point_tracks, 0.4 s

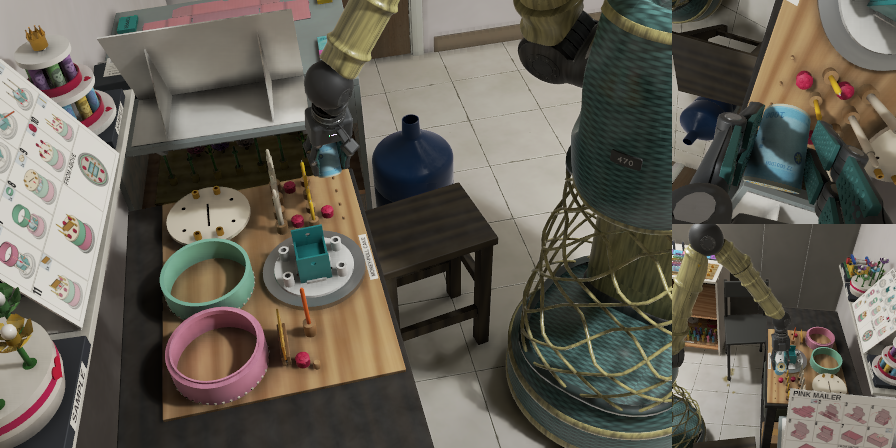R -15 -133 1520, -1 48 88, -95 26 -16, 49. Camera 1104, -11 -71 -69
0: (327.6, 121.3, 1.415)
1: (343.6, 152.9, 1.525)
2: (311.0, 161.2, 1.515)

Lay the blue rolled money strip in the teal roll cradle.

0: (309.0, 114.4, 1.390)
1: (331.8, 166.1, 1.464)
2: (302.1, 172.5, 1.457)
